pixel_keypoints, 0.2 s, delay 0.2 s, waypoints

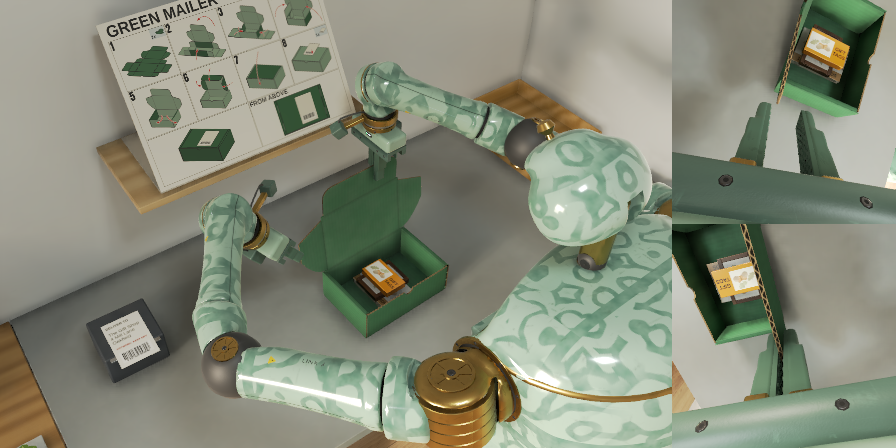R 81 -103 1478, 0 71 70, -60 -56 57, 2. L -87 53 1417, 47 30 83, 72 41 -56, 25. Base. Camera 1982, -2 -71 -70

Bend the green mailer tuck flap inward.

R554374493544436505540427500 L419513500462547500446532500 B500500500
